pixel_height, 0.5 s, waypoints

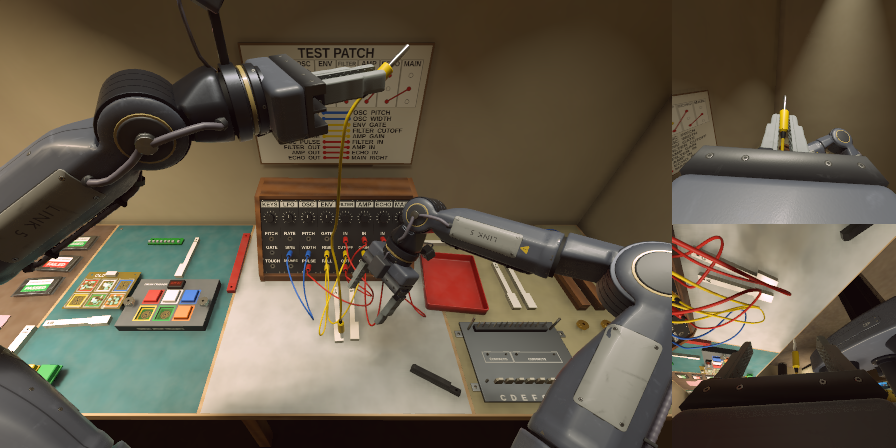R 66 559 373, -46 85 -27, 51 0 -86, 92. L 36 104 351, 91 -3 42, 42 0 -91, 12. Base. Head 0 42. Camera 746, 0 67 74, 100 0 0

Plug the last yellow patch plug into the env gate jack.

R366299188 L367078643500500500488 B500500500 E499500
